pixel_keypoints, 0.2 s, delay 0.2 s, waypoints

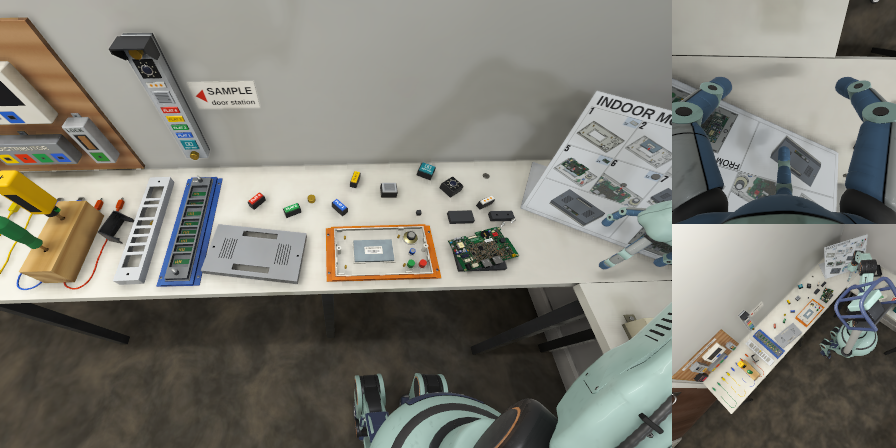R 652 55 674, 1 52 86, -89 -39 24, 124, tips 0 -70 146, 61 35 147, -60 35 147. Base. Camera 682, 0 -52 -85

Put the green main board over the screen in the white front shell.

R837493500822555500751516499t500501500i500500500m500500500 B500500500
